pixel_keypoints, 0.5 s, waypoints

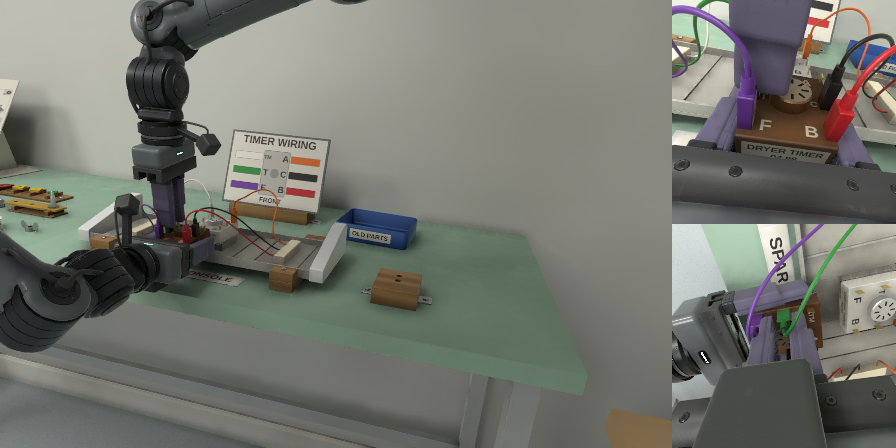R -267 -12 746, -5 92 38, 27 -36 90, 16. L -248 32 775, 25 -20 95, 96 15 -22, 62. Base. Camera 309, 7 -95 -30

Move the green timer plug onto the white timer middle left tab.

R329381502332493512339486493 L307557500372532501335521498 B500500500
